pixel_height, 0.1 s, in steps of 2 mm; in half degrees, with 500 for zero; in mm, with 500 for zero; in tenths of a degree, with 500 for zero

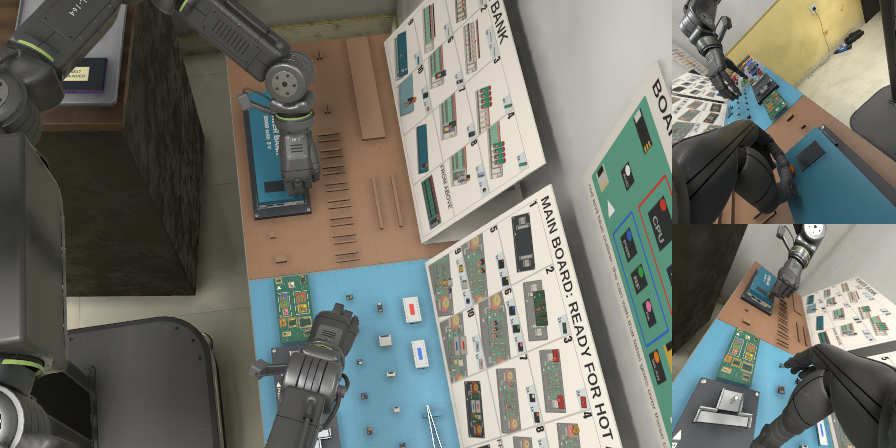R -4 1208 327, 0 100 1, 28 -1 96, 81, tips 13 -10 103, 18 89 104, 3 90 105, -10 90 102, -24 88 86. L -60 1248 622, -1 100 0, -12 0 99, 0, tips 15 -32 91, 16 -43 92, 6 -36 63, -8 -34 55, -18 -33 50. Base. Camera 2140, 1 92 40, 100 -1 0

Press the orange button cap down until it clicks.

R322344466500500500500t500500500i500500500m500500500r500500500l500500500 L291184442t500497500i500500500m500500500r500500500l500500500 B500500500
